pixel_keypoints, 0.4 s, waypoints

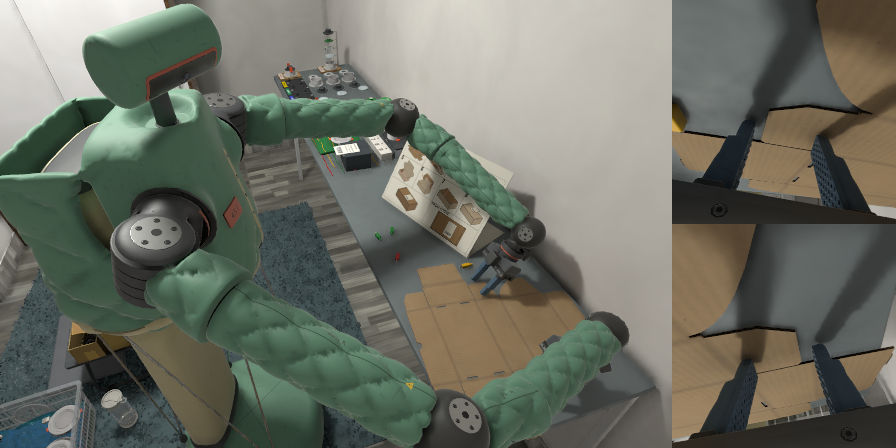R 478 384 1004, -50 72 48, 17 62 -76, 49. L 430 179 1248, -48 75 45, 19 59 -78, 50. Base. Camera 989, -5 -76 -65

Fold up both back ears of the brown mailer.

R733696504687718507704761502 L670549495647603497639581492 B500500500
